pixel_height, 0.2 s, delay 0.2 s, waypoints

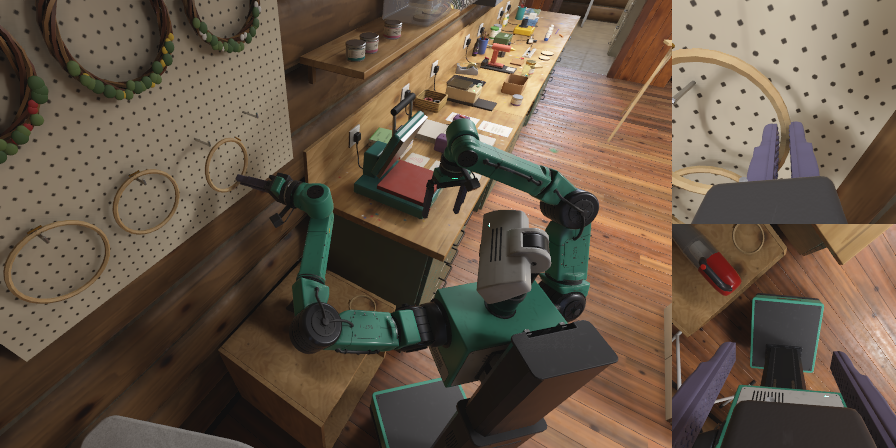R 287 645 704, 0 100 0, 98 0 20, 80. L -247 565 738, -89 7 45, 26 89 37, 8. Camera 1320, 0 70 71, 100 0 0

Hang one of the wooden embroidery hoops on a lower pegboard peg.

R440210675500500500500 L236171777502501503492
